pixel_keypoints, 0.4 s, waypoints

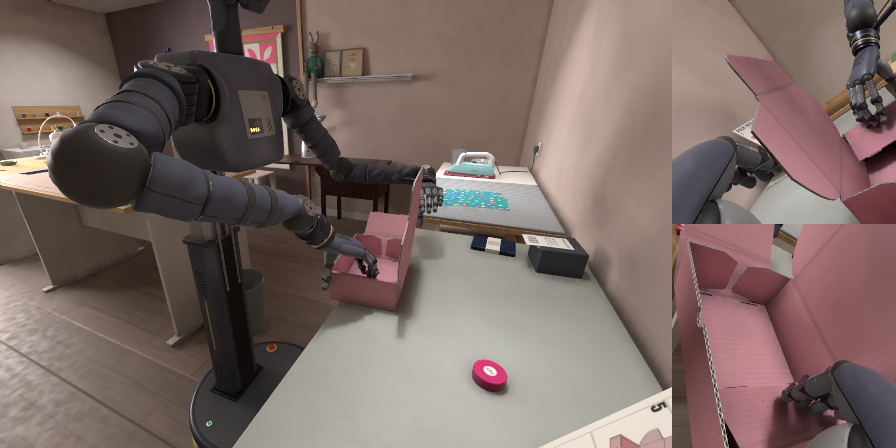R 26 126 723, 8 91 40, 88 -25 40, 95, tips 15 -9 124, 21 99 126, 4 102 126, -13 105 121, -28 102 104. L 268 -25 944, -11 95 -30, 15 32 94, 96, tips 15 12 123, 21 -106 124, 4 -106 126, -13 -107 121, -28 -105 102. Base. Camera 1316, -1 -93 -37

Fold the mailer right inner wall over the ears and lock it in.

R513514490501595488529571495t500517501i500486499m500498500r500496501l500487505 L586434500583496500587477500t500500501i500499500m500500500r500500500l500500500 B500500500
